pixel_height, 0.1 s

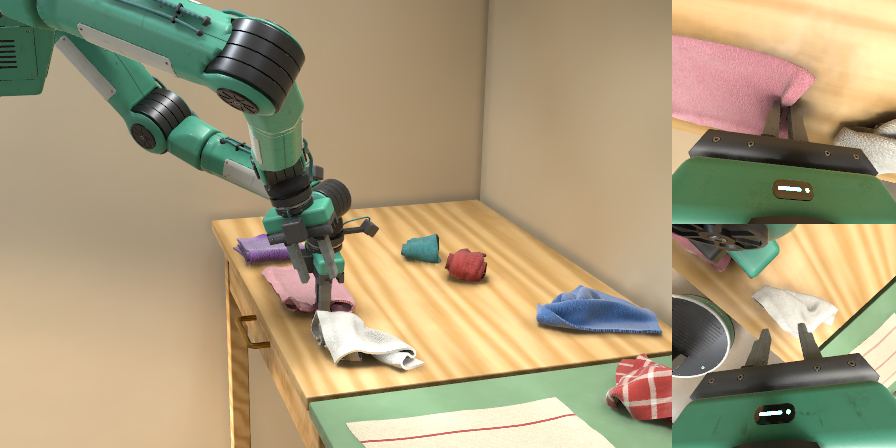R -30 568 1550, 30 95 7, 92 -27 -27, 40. L -25 689 1704, -4 99 15, 26 15 -95, 12. Base. Camera 846, 0 30 95, 100 0 0

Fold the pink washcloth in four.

R317271278 L321305154500500500497 B500500500
